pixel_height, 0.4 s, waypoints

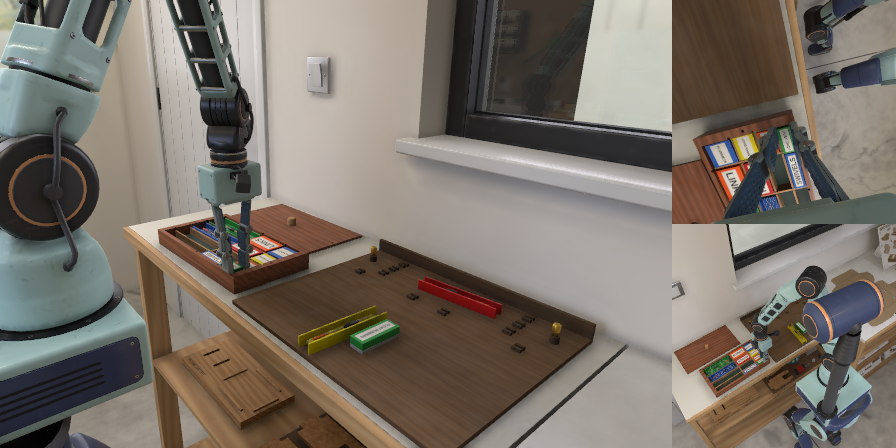R -184 373 843, 1 100 0, -74 1 -67, 22. Base. Camera 433, 0 34 94, 100 -1 0

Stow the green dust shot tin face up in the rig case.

R235258059500500500515 B500500500
